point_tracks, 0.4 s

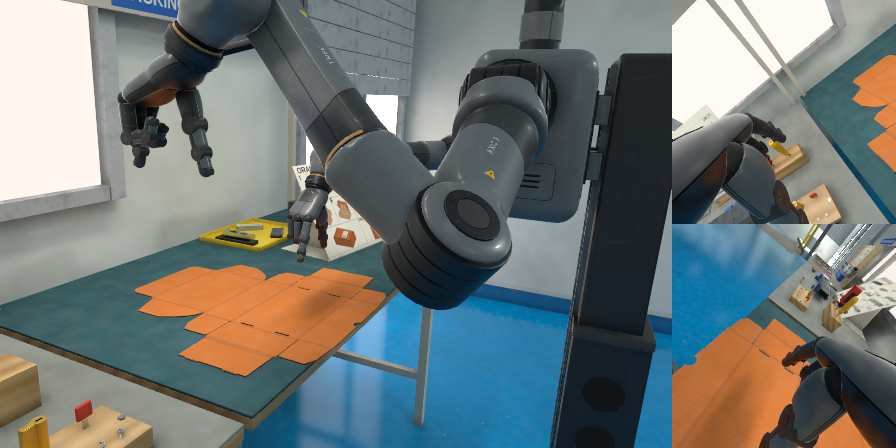R -58 57 1165, -2 97 25, -49 20 -85, 71, tips 17 -13 122, 29 105 124, 6 44 75, -13 40 67. L -212 -77 648, -3 97 25, 91 13 -39, 71, tips 17 13 122, 29 -105 124, 6 -44 75, -13 -40 67. Base. Camera 1299, 4 -97 -24
0: (309.9, 195.9, 1.136)
1: (319.5, 243.3, 1.204)
2: (298.2, 253.1, 1.127)
3: (0.017, -0.013, 0.122)
4: (0.029, 0.105, 0.124)
5: (0.006, 0.044, 0.075)
6: (-0.013, 0.040, 0.067)
10: (161.4, 61.5, 0.618)
11: (195.1, 164.5, 0.630)
12: (138.5, 158.4, 0.666)
13: (0.017, 0.013, 0.122)
14: (0.029, -0.105, 0.124)
15: (0.006, -0.044, 0.075)
16: (-0.013, -0.040, 0.067)
base: (0.000, 0.000, 0.000)

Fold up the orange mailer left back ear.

0: (309.7, 195.8, 1.135)
1: (318.9, 243.3, 1.202)
2: (298.3, 252.9, 1.128)
3: (0.017, -0.011, 0.123)
4: (0.029, 0.103, 0.124)
5: (0.006, 0.044, 0.076)
10: (167.9, 93.0, 0.671)
11: (191.0, 187.7, 0.681)
12: (153.8, 180.3, 0.721)
13: (0.017, 0.004, 0.124)
14: (0.028, -0.090, 0.124)
15: (0.006, -0.044, 0.076)
